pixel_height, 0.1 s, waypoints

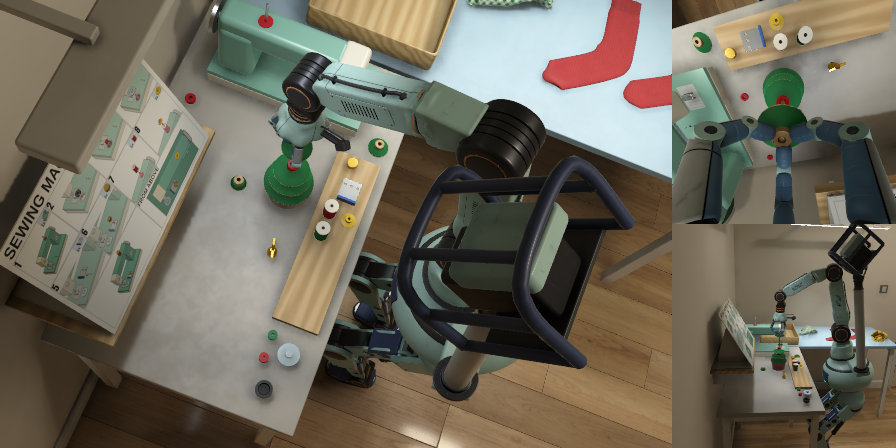R 120 1388 652, 0 100 1, -89 0 -46, 16, tips 0 -18 131, 13 7 131, -12 7 131. Base. Camera 1637, 13 93 33, 99 -14 0

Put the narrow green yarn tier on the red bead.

R292156191500500500486t500507496i491495494m509494493 B500500500
